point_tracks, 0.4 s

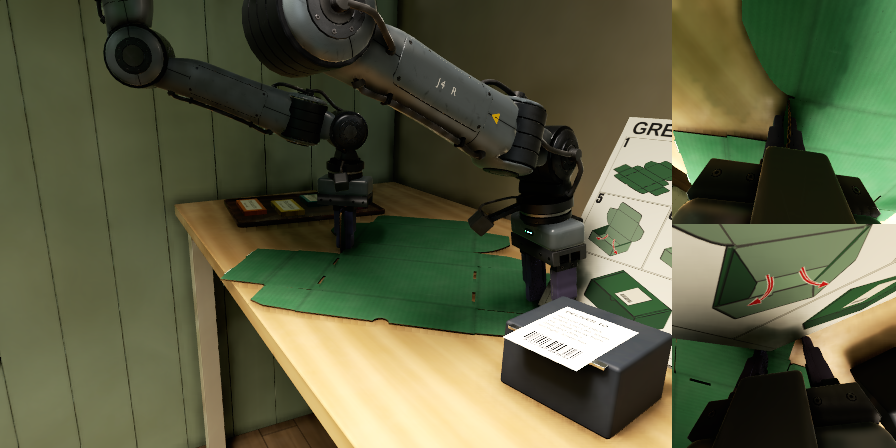R 298 105 717, 17 94 31, 24 26 -93, 51. L 18 31 980, 1 96 28, 96 7 -27, 6. Base. Camera 322, 0 -96 -28
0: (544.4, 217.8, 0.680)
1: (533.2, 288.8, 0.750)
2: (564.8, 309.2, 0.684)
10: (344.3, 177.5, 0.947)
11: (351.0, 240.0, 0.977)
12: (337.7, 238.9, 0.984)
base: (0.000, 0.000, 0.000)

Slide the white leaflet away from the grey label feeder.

0: (545.4, 218.0, 0.679)
1: (534.5, 289.3, 0.749)
2: (565.9, 309.5, 0.683)
10: (343.8, 177.6, 0.948)
11: (348.5, 240.0, 0.978)
12: (338.4, 239.1, 0.984)
